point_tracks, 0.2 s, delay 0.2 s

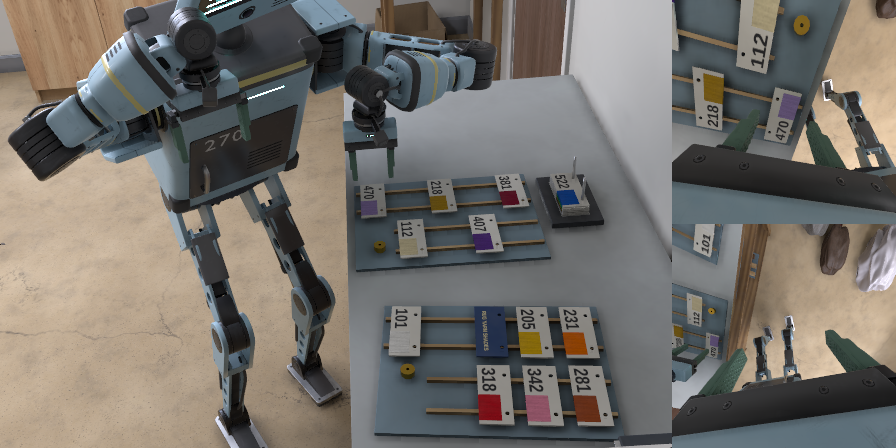R -215 -142 1443, 9 80 59, -86 37 -37, 110. L 80 -111 1765, 9 80 59, -100 8 4, 66. Base. Camera 1088, -9 -80 -59
0: (201.3, 81.7, 1.371)
1: (246.7, 130.8, 1.466)
2: (180.0, 155.1, 1.419)
10: (368.4, 123.3, 1.694)
11: (352.1, 173.2, 1.767)
12: (391.6, 170.0, 1.763)
base: (0.000, 0.000, 0.000)

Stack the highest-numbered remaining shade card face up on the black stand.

0: (200.9, 82.0, 1.371)
1: (246.4, 131.2, 1.466)
2: (179.6, 155.5, 1.419)
10: (368.2, 123.4, 1.693)
11: (351.9, 173.4, 1.766)
12: (391.4, 170.1, 1.763)
base: (-0.028, 0.030, -0.023)
